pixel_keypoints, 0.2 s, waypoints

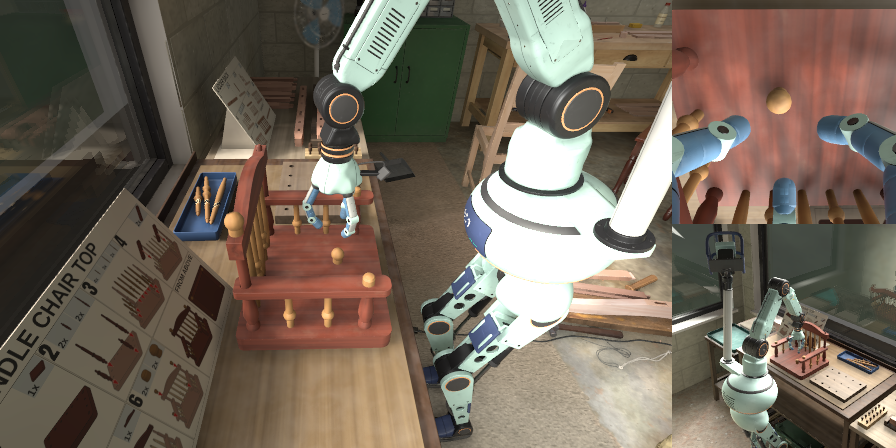R 0 -4 783, -1 80 60, -47 53 -71, 54, tips 0 -35 147, 30 17 147, -30 18 147. Base. Camera 633, 1 -79 -61

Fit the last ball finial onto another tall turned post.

R502440535508499528493525536t500500500i500500500m500500500 B500500500
